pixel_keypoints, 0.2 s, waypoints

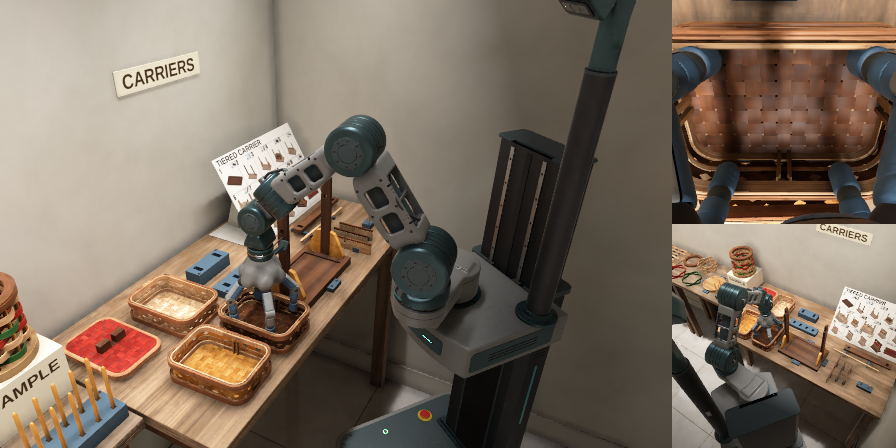R -173 210 1238, -2 87 49, 32 47 -82, 122, tips 0 -71 158, 71 0 158, 0 70 158, -70 0 159. Base. Camera 1646, 2 -87 -49

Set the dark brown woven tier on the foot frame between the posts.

R428561489426592498437656480t500489498i512500498m500513498r487500497 B500500500
